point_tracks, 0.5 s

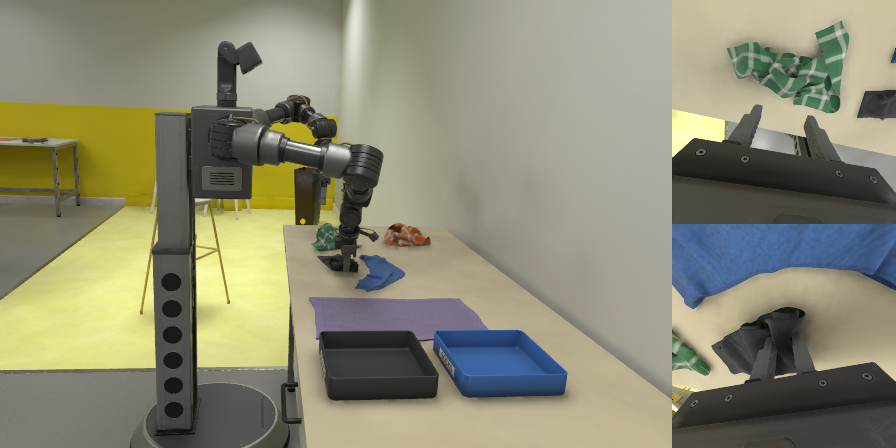R 34 141 1860, -6 84 54, 5 54 -84, 22. L -56 -95 2199, -4 97 22, 14 22 -96, 60. Base. Camera 1385, 5 -97 -22
0: (347.7, 235.1, 1.795)
1: (344.6, 260.5, 1.878)
2: (345.4, 268.0, 1.842)
10: (322.4, 169.8, 2.173)
11: (322.4, 201.3, 2.161)
12: (320.1, 197.7, 2.237)
base: (0.000, 0.000, 0.000)

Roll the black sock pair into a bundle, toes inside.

0: (347.7, 235.6, 1.797)
1: (344.7, 262.4, 1.873)
2: (345.2, 266.9, 1.852)
10: (322.4, 169.8, 2.173)
11: (322.5, 201.3, 2.161)
12: (320.1, 197.7, 2.238)
